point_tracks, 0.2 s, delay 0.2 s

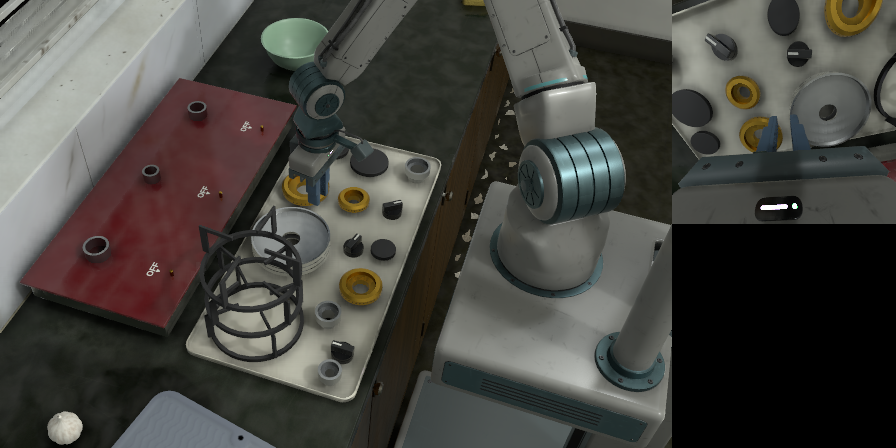R -31 -54 1390, -1 67 74, -48 64 -59, 17. Camera 1067, 1 -67 -74
0: (316.5, 140.3, 1.302)
1: (322.4, 185.4, 1.401)
2: (311.7, 198.7, 1.379)

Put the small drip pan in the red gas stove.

0: (308.3, 149.7, 1.305)
1: (314.4, 193.7, 1.405)
2: (303.4, 207.0, 1.384)
